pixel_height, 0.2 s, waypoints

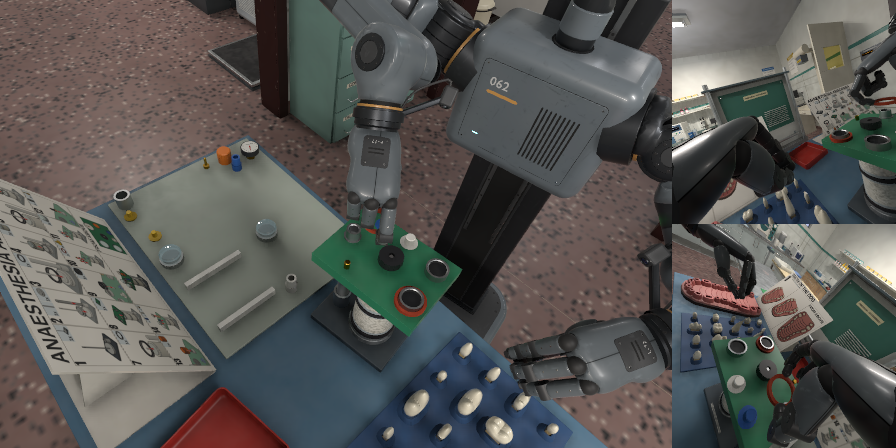R 90 468 389, 1 100 0, -12 1 -99, 23, tips 17 19 108, 26 73 109, 6 45 63, -14 43 57. L 260 487 202, -55 82 15, 77 44 46, 0, tips 16 -38 123, 24 -49 124, 6 -50 124, -13 -51 121. Base. Camera 723, 6 77 63, 100 -7 0

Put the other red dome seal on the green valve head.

R405237254500490500484t500506498i499493498m500499501r500499501 L519357235500500500500t500497499i500497500m500500499r499499500 B500500500
